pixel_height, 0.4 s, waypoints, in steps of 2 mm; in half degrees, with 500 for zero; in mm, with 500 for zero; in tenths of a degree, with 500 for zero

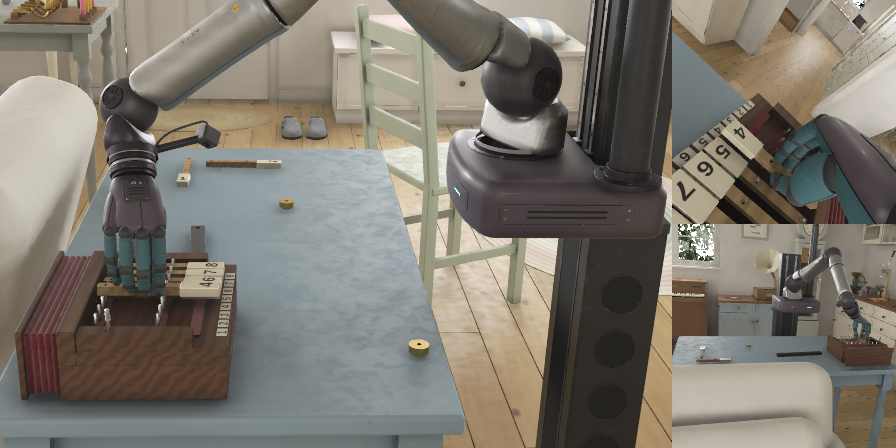R -223 543 1175, 1 100 -6, 22 -6 -97, 7, tips 16 35 124, 22 58 125, 4 56 125, -12 53 121, -27 54 110. Base. Camera 1431, 1 36 93, 100 -2 0

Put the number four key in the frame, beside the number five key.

R151287440500500500493t500516494i499490496m499497498r501496498l500500500
